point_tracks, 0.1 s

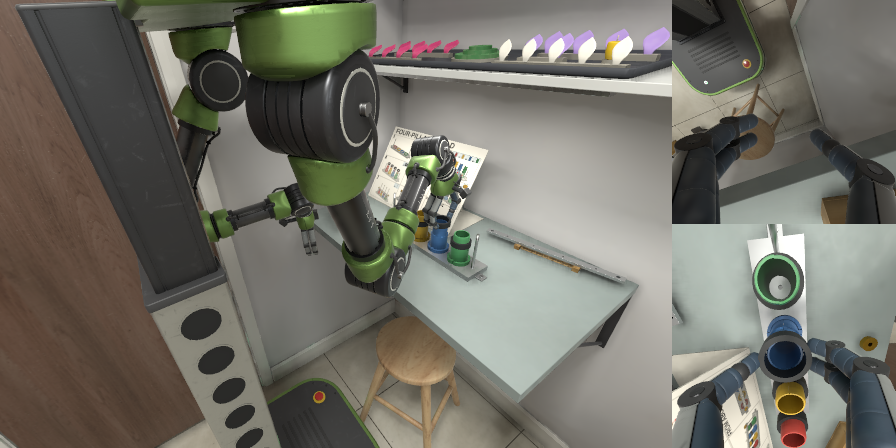R 311 -15 953, 7 85 52, -84 33 -42, 49, tips 0 -33 145, 12 33 147, -12 33 147. L -82 69 1105, 14 80 58, -9 -57 82, 56, tips 0 37 145, 12 -36 147, -12 -37 147. Base. Camera 1484, -8 -85 -52
0: (444.8, 180.7, 0.891)
1: (448.6, 214.4, 0.968)
2: (432.2, 221.9, 0.939)
3: (0.000, -0.033, 0.145)
4: (0.012, 0.033, 0.147)
5: (-0.012, 0.033, 0.147)
10: (304.0, 214.5, 1.036)
11: (310.6, 236.5, 1.136)
12: (311.3, 250.4, 1.074)
13: (0.000, 0.037, 0.145)
14: (0.012, -0.036, 0.147)
15: (-0.012, -0.037, 0.147)
base: (0.000, 0.000, 0.000)

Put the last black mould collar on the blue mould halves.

0: (444.4, 182.8, 0.895)
1: (446.5, 217.0, 0.968)
2: (433.7, 222.9, 0.946)
3: (0.000, -0.022, 0.143)
4: (0.012, 0.023, 0.145)
5: (-0.012, 0.023, 0.145)
15: (-0.012, -0.036, 0.147)
